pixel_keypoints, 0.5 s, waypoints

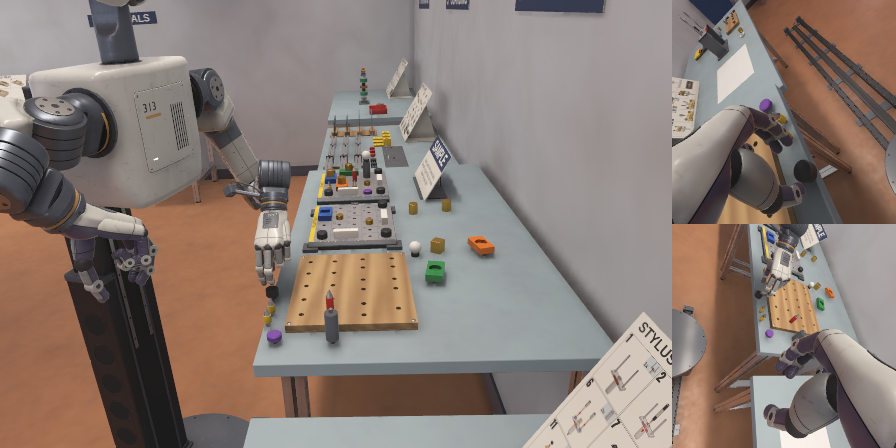R -300 82 709, 5 92 39, 54 -36 76, 39, tips 15 20 124, 24 74 126, 6 74 125, -10 40 66, -22 39 59. L -149 109 1147, 5 92 39, 3 -39 92, 44, tips 15 -17 125, 24 -77 126, 6 -76 126, -10 -40 66, -22 -39 60. Base. Camera 589, -5 -92 -39

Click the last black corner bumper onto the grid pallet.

R264466500t500500500i499500500m500501500r500500500l500500500 L430521514437584508434601518t500493499i500505499m500504499r500500500l500500500
